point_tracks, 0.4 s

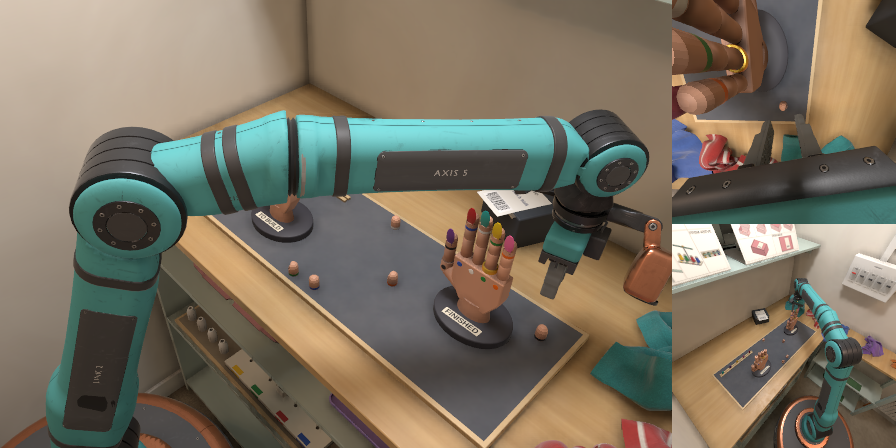R 317 83 845, 0 75 66, 54 -56 63, 31. Camera 1604, 0 -75 -66
0: (575.5, 217.7, 0.766)
1: (547.4, 290.9, 0.829)
2: (557.9, 269.4, 0.862)

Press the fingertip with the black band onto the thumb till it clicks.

0: (567.6, 259.0, 0.805)
1: (540.9, 325.8, 0.868)
2: (553.0, 304.8, 0.899)
